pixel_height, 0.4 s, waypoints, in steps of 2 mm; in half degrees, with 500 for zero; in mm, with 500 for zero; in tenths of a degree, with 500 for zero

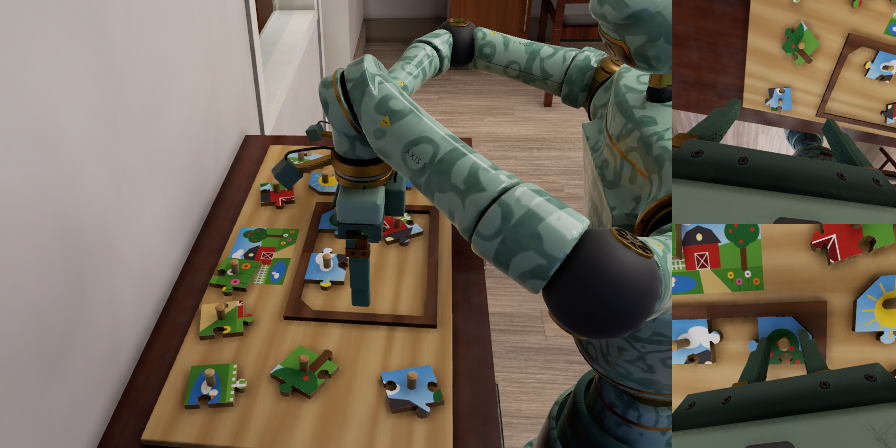R -27 697 1051, -33 94 -2, -5 1 100, 38. L 13 504 646, 0 100 0, 14 0 99, 110. Base. Camera 1655, -3 57 82, 100 5 0

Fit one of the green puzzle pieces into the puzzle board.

R337198491 L365262576
